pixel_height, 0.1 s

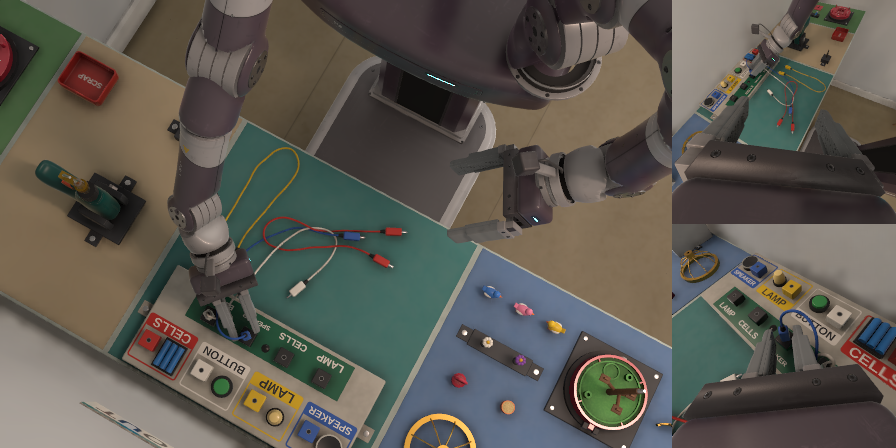R -142 1324 114, 28 59 -76, -93 -1 -36, 26. L 178 1087 267, -81 58 -4, 10 21 97, 94. Base. Camera 1385, 1 98 21, 100 -1 0

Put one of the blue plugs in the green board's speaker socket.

R242326062500500500500 L459200298 B500500500
